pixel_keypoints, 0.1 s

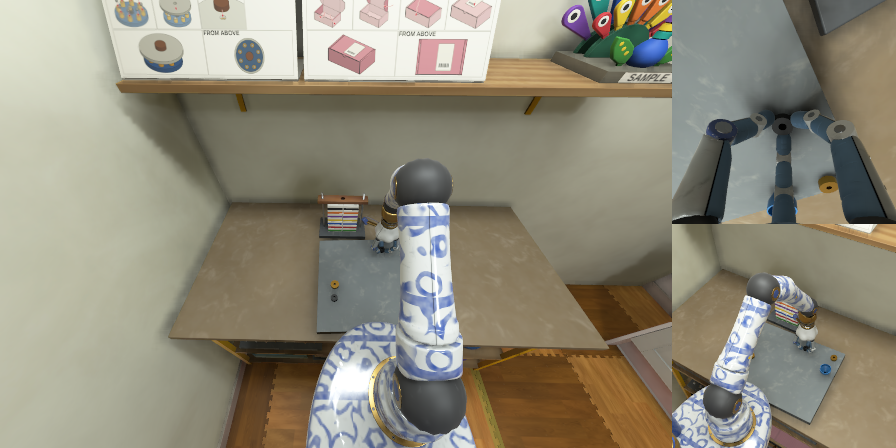R 186 96 898, -1 66 75, 85 -39 35, 21, tips 0 -21 148, 15 8 147, -16 9 147. Base. Camera 776, 0 -66 -75

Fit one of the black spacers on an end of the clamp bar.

R550507504543537507548533500t500509495i491495495m509495495 B500500500
